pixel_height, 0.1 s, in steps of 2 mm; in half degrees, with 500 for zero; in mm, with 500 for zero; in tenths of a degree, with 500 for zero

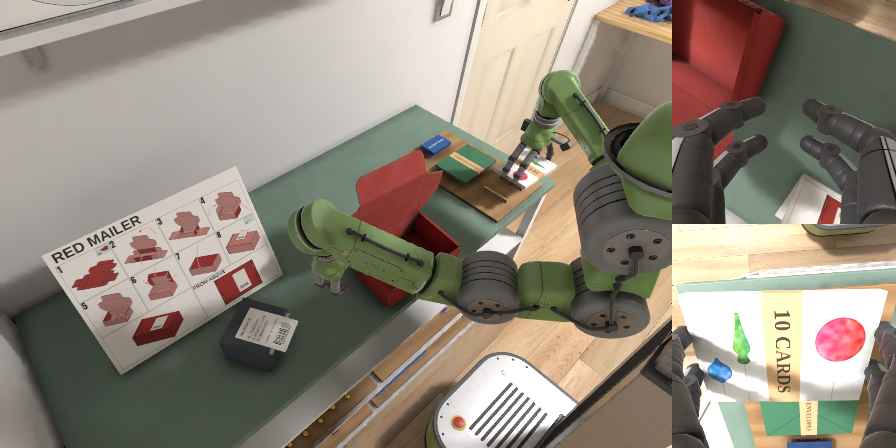R 543 797 966, 1 100 2, -78 2 -62, 126, tips 18 -80 143, 18 79 143, -18 79 144, -18 -80 143. L 14 769 569, 19 93 30, -48 36 -80, 29, tips 18 22 147, 18 -23 147, -18 -22 146, -18 23 147. Base. Camera 1703, 0 73 68, 100 0 0

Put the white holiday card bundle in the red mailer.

R521165453500499500500t500511504i500478507m500477507r500528508 L342272467500500500499t500499500i500500500m500499500r500500500 B500500500
